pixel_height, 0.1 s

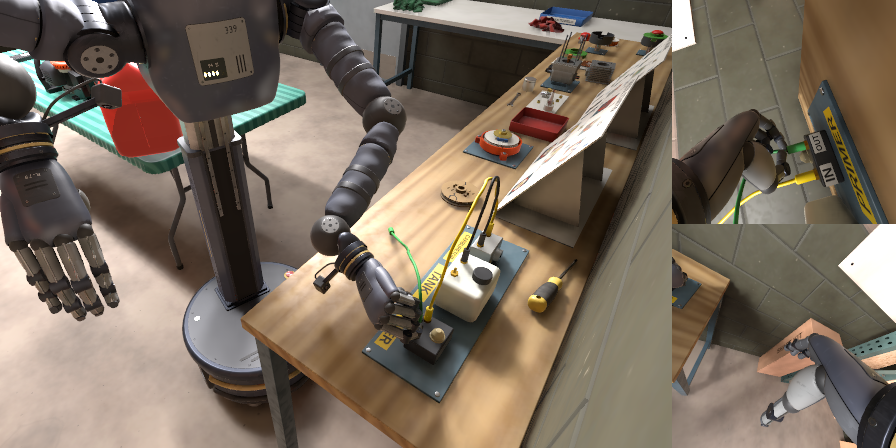R -293 357 348, 0 100 0, 56 0 -83, 96, tips 15 -12 123, 21 106 124, 4 106 125, -13 107 122, -28 104 102. L 146 553 411, 91 37 -18, 15 10 98, 0, tips 14 -39 105, 19 -52 109, 7 -45 63, -10 -43 56, -22 -42 51. Base. Camera 626, 0 63 77, 100 0 0

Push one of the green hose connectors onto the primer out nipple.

R094266271500500500500 L424321079500500499501t504491495i503512491m500500501r500500500l500500500 B500500500
